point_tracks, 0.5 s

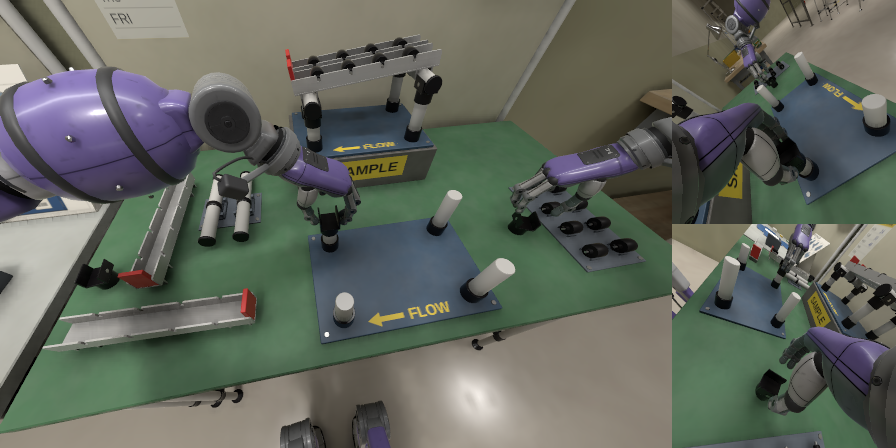R 417 -33 460, 0 61 79, -97 -19 14, 55, tips 15 12 125, 24 81 125, 6 82 126, -10 40 66. L -12 -12 406, 2 58 82, -99 13 -7, 36, tips 15 -20 124, 24 -71 126, 7 -71 126, -10 -43 56. Base. Head -11 52. Camera 1278, 0 -61 -79
0: (590.8, 157.8, 0.365)
1: (558.3, 210.2, 0.455)
2: (518.3, 203.9, 0.466)
3: (0.015, 0.012, 0.125)
4: (0.024, 0.081, 0.125)
5: (0.006, 0.082, 0.126)
6: (-0.010, 0.040, 0.066)
10: (324.6, 163.7, 0.307)
11: (313.0, 218.1, 0.404)
12: (343.6, 214.2, 0.407)
13: (0.015, -0.020, 0.124)
14: (0.024, -0.071, 0.126)
15: (0.007, -0.071, 0.126)
16: (-0.010, -0.043, 0.056)
base: (0.000, 0.000, 0.000)
head: (-0.199, 0.913)

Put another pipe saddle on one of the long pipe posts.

0: (589.7, 158.8, 0.367)
1: (555.7, 210.6, 0.457)
2: (519.4, 204.8, 0.467)
3: (0.015, 0.017, 0.125)
4: (0.024, 0.077, 0.125)
5: (0.006, 0.077, 0.126)
10: (323.7, 160.7, 0.303)
11: (309.0, 216.8, 0.399)
12: (346.4, 212.0, 0.404)
13: (0.015, -0.015, 0.124)
14: (0.024, -0.078, 0.126)
15: (0.007, -0.079, 0.126)
16: (-0.010, -0.040, 0.064)
head: (-0.201, 0.913)
